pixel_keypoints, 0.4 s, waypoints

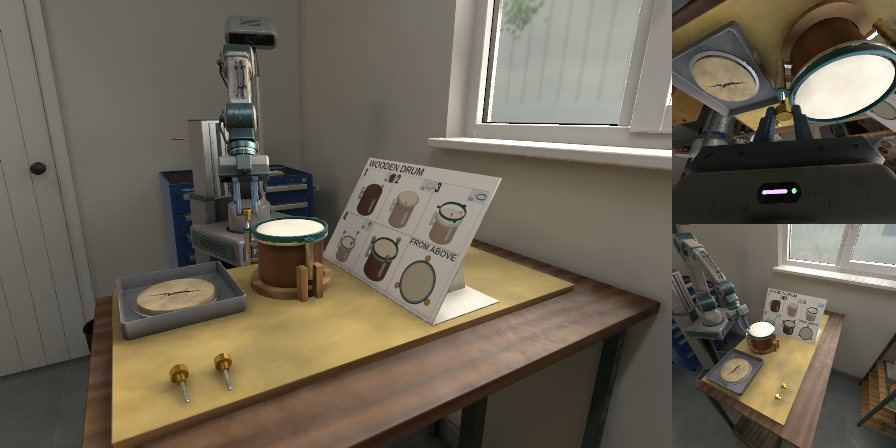R -199 -32 863, 12 97 -22, 97 -6 23, 24. Base. Camera 1252, 0 -96 -27

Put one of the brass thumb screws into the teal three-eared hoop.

R407410503404485505419483502 B500500500
